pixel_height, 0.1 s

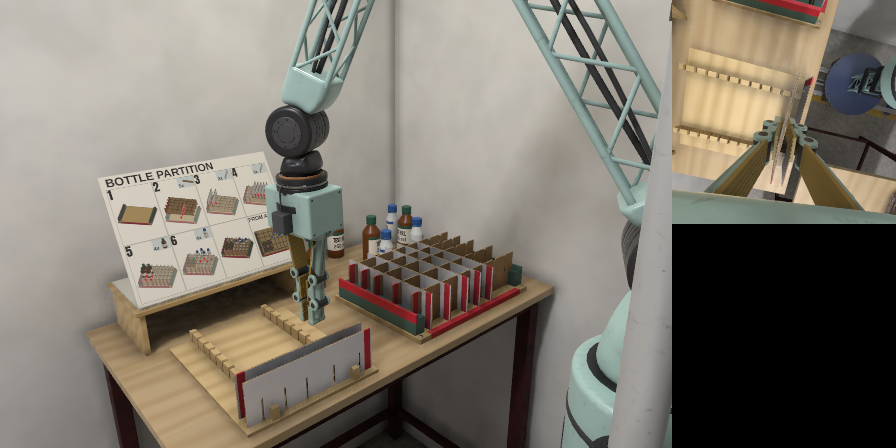R -62 458 888, 2 100 2, 69 0 -72, 12. Camera 620, -1 31 95, 100 4 0

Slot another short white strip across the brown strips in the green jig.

R297323148498511503500
